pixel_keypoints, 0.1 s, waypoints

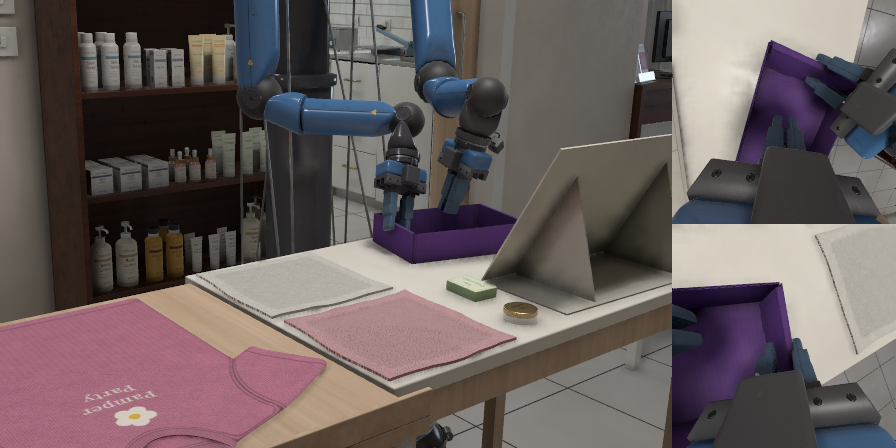R 119 4 1688, -11 96 -25, -86 -22 -46, 25. L 221 -36 1676, -28 91 29, -53 -40 75, 8. Base. Camera 1272, 2 -97 -26

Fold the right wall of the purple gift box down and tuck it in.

R563420500564508498550502501 L623385491598466492608477489 B500500500
